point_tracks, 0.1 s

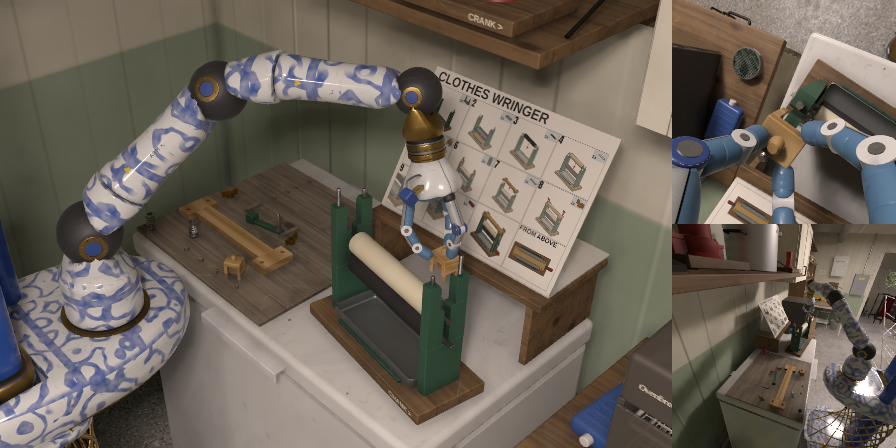R 169 37 1370, 19 94 30, -52 -17 84, 30, tips 0 -22 146, 22 11 147, -20 11 146. Base. Camera 1121, -1 -83 -56
0: (429.8, 174.3, 1.334)
1: (451.1, 249.2, 1.349)
2: (431.8, 243.3, 1.391)
3: (0.000, -0.022, 0.146)
4: (0.022, 0.011, 0.147)
5: (-0.020, 0.011, 0.146)
base: (0.000, 0.000, 0.000)

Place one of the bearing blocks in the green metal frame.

0: (430.6, 178.3, 1.343)
1: (449.0, 252.1, 1.362)
2: (435.5, 248.4, 1.391)
3: (0.000, -0.020, 0.146)
4: (0.016, 0.009, 0.145)
5: (-0.014, 0.010, 0.144)
